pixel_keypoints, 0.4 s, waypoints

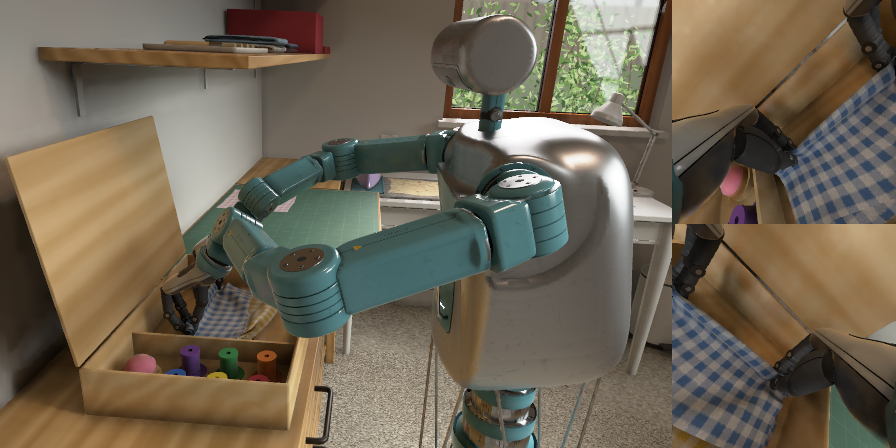R -271 131 1113, -2 95 32, -100 -4 3, 0, tips 16 38 125, 25 48 125, 8 49 126. L -277 188 945, -2 95 32, 100 3 -3, 0, tips 15 -37 125, 24 -48 125, 5 -48 126. Base. Camera 532, 4 -95 -32

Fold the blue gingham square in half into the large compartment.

R372511500381587500372587500t501520493i496491496m498491495 L348561501359649501349649500t502481493i497507497m500508495 B500500500
